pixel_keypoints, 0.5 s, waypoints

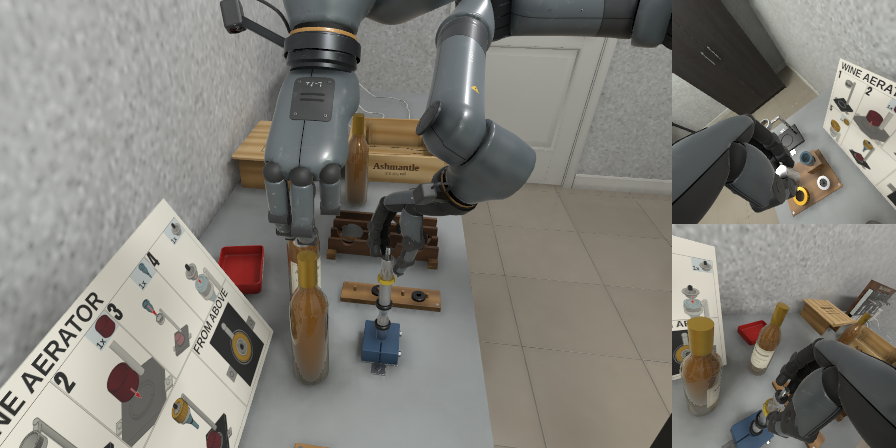R 80 48 698, -21 88 44, -47 -48 74, 33, tips 17 21 124, 26 71 125, 6 71 125, -13 41 66. L -34 -6 452, 1 73 68, 12 -68 73, 11, tips 16 -33 123, 25 -60 125, 6 -60 124, -14 -43 56. Camera 616, 1 -84 -54

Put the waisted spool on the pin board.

R575439502562562504543536499t500503500i500498500m500498500r500500500 L454322498466480490462501508t503490498i499509497m500503499r500500500
